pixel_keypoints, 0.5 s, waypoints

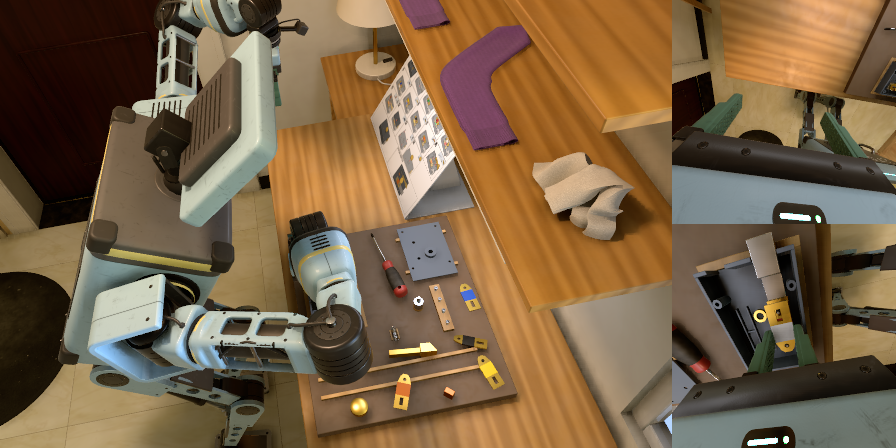R -37 144 1280, 8 62 78, -98 18 -5, 27. L -148 -338 1351, 7 63 78, 13 77 -63, 110. Base. Camera 1152, -7 -63 -78

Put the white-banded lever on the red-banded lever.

R479554513492595511475600512 L431228500
